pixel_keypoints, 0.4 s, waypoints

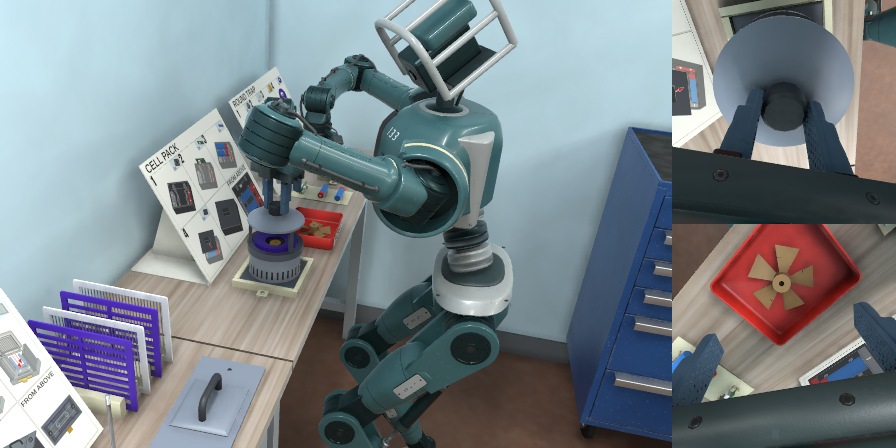R -54 -109 1614, -7 89 46, -67 30 -68, 110. L -130 -41 1403, -6 89 46, 82 31 -48, 35. Base. Camera 807, 7 -88 -47

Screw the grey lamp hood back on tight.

R480366500 L440396500440475504439469498 B500500500
